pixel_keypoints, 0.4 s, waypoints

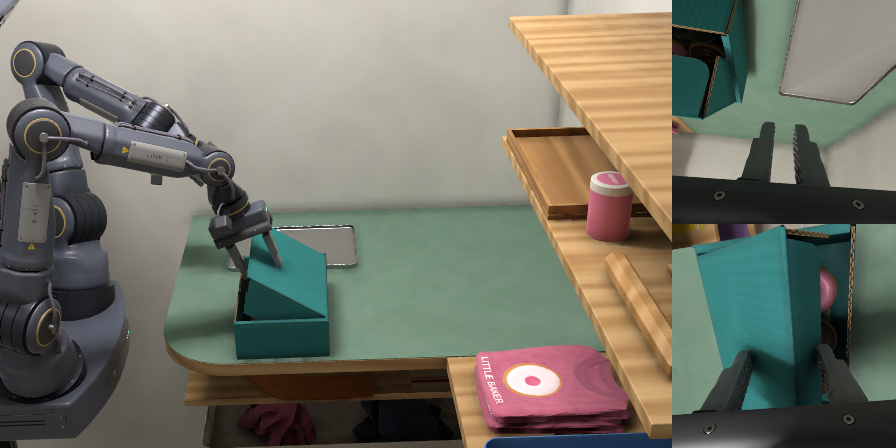R -144 81 1799, 36 83 41, -93 34 14, 57. L -213 -68 1987, 71 61 35, -9 -41 91, 16. Base. Camera 1000, -2 -90 -44

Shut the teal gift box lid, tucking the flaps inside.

R396488502440555501408575501 L357397500 B500500500
